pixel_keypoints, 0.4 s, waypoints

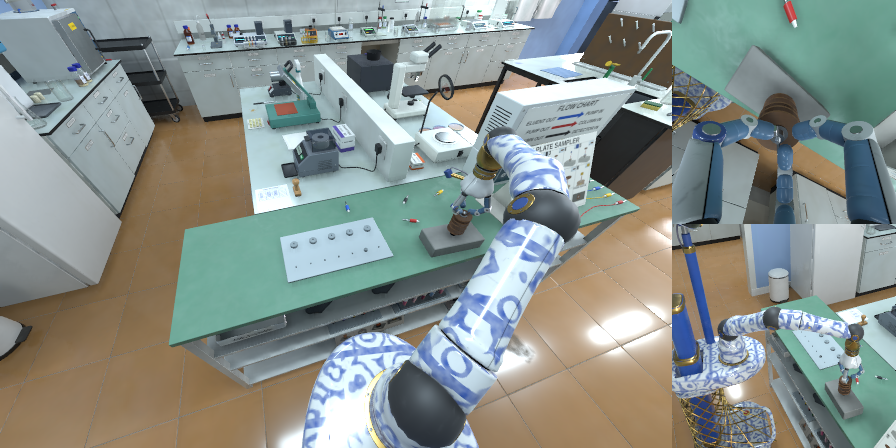R 426 -43 818, 1 68 74, 91 -30 27, 21, tips 0 -19 133, 16 9 133, -15 10 132. Base. Camera 732, 0 -67 -74

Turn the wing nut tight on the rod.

R641437498622481502629478496t500505497i500500499m495492499 B500500500
